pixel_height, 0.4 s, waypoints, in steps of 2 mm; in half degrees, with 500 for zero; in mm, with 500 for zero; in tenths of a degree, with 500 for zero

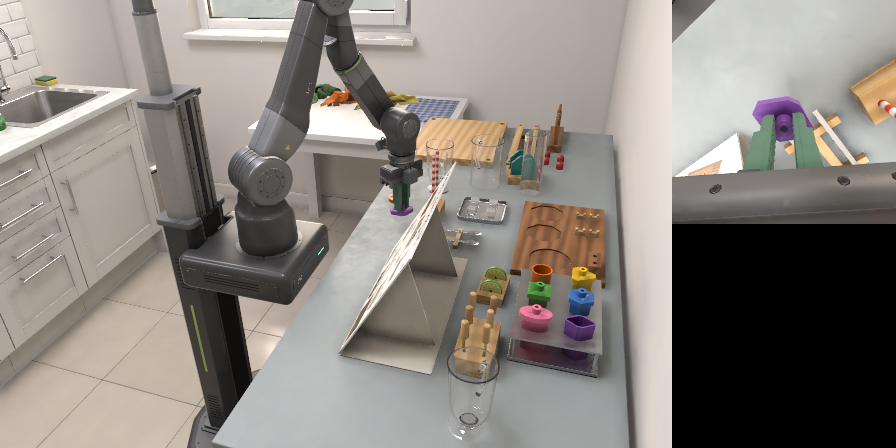R 131 747 1384, 0 100 1, 79 0 61, 15. Base. Camera 1685, -3 50 87, 100 6 0

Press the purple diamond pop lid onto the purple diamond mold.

R432185499500498500485 B500500500
